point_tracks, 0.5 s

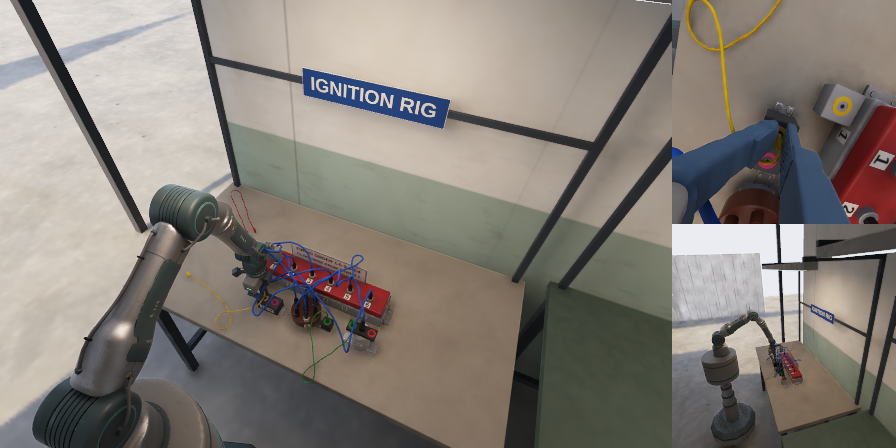R -261 249 1315, 0 66 76, 35 -71 61, 9. Base. Camera 1179, 2 -70 -71
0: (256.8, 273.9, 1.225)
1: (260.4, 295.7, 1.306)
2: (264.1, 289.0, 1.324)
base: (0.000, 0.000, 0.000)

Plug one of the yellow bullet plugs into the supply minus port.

0: (256.9, 276.9, 1.237)
1: (261.2, 297.3, 1.321)
2: (263.8, 292.8, 1.333)
